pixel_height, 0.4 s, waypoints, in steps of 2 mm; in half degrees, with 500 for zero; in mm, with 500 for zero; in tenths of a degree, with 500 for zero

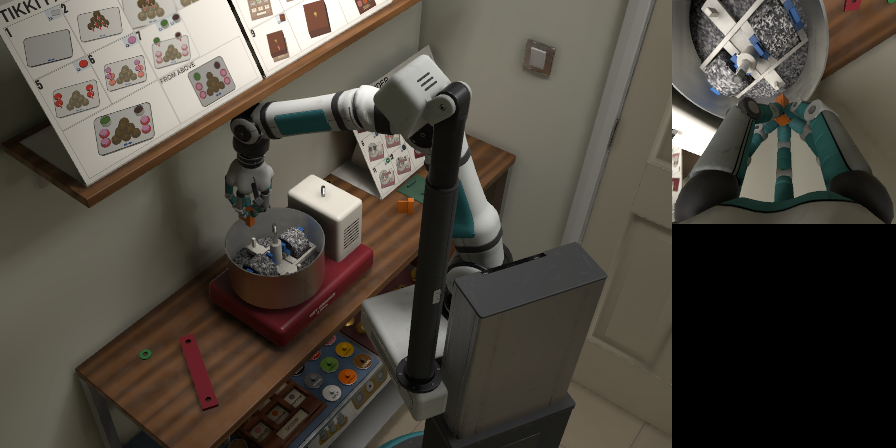R -198 1162 1320, -10 99 7, -77 -12 63, 12, tips 0 -15 146, 13 -4 146, 8 11 146, -8 11 146, -13 -4 146. Base. Camera 2286, 0 68 74, 100 0 0

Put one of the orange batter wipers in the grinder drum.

R250215543500499500488t500518490i477505484m491479486r509481487l521507485 B500500500
